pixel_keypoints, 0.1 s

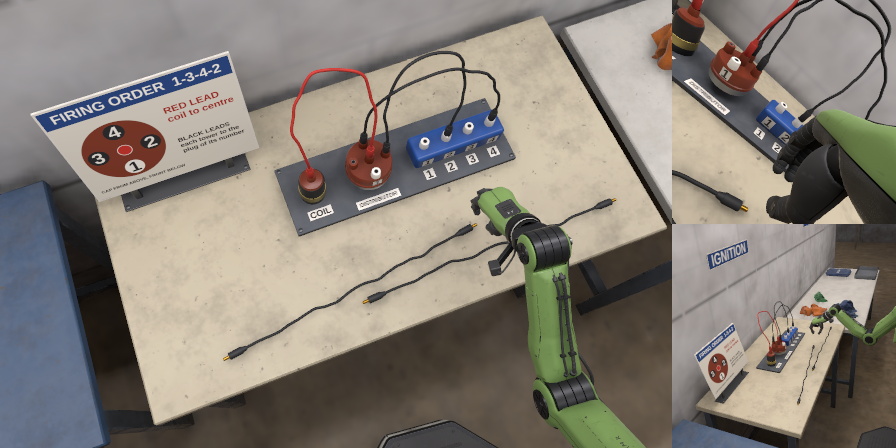R 305 -12 1176, 6 18 98, -39 -90 19, 24, tips 15 28 124, 24 66 125, 7 66 126, -10 40 66. Base. Camera 1242, 0 -32 -95

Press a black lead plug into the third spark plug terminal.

R650461512646495509637473510t501500500m501501500r500500500
